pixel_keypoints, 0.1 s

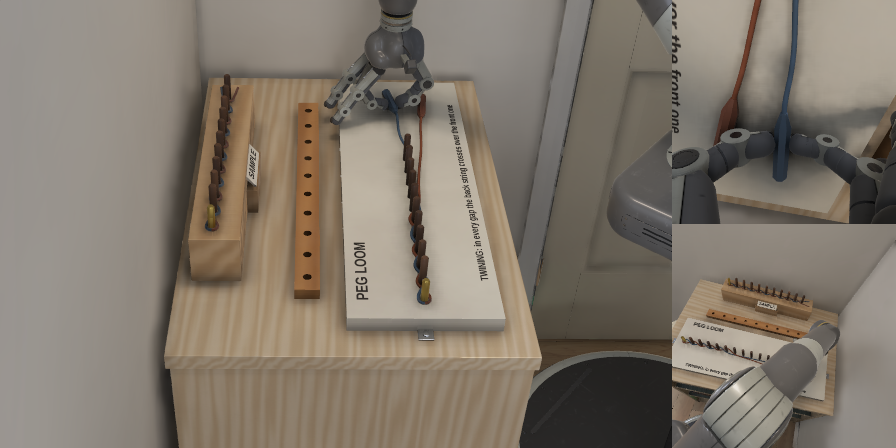R 106 -230 1939, -2 78 62, -97 12 -19, 12, tips 0 -21 158, 30 115 165, 0 15 160, -30 113 166. Base. Camera 1862, 2 -78 -62

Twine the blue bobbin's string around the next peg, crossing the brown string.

R565237480565316483555318485t500501499i500496503m500497499r500495504 B500500500
